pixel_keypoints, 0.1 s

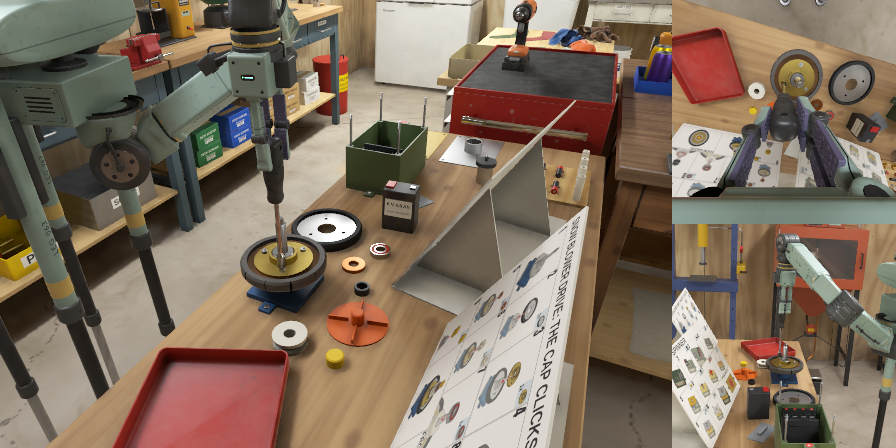R -97 -105 712, 4 85 53, 23 -52 82, 31. Base. Camera 570, -2 -85 -53

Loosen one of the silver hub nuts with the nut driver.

R424266503423397513444384490 B500500500
